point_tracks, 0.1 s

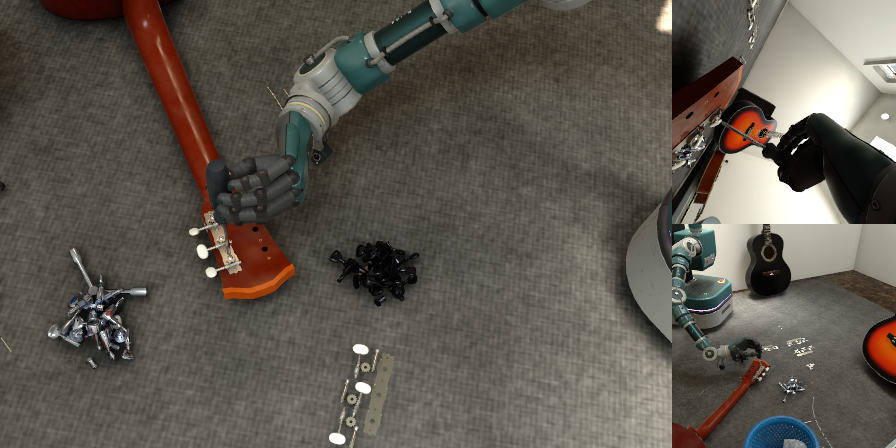R -132 -25 954, -88 38 -27, 47 69 -55, 19, tips 5 28 123, 21 61 125, 5 63 126, -13 63 123, -27 63 109. Camera 1004, 8 -46 -88
0: (313.9, 164.5, 0.987)
1: (217.0, 190.6, 0.965)
2: (229.9, 212.9, 0.944)
3: (0.005, 0.028, 0.123)
4: (0.021, 0.061, 0.125)
5: (0.005, 0.063, 0.126)
6: (-0.013, 0.063, 0.123)
7: (-0.027, 0.063, 0.109)

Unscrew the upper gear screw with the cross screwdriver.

0: (322.0, 183.4, 0.968)
1: (221.1, 194.2, 0.960)
2: (223.8, 209.0, 0.946)
3: (0.010, 0.051, 0.116)
4: (0.021, 0.049, 0.120)
5: (0.005, 0.056, 0.124)
6: (-0.012, 0.059, 0.122)
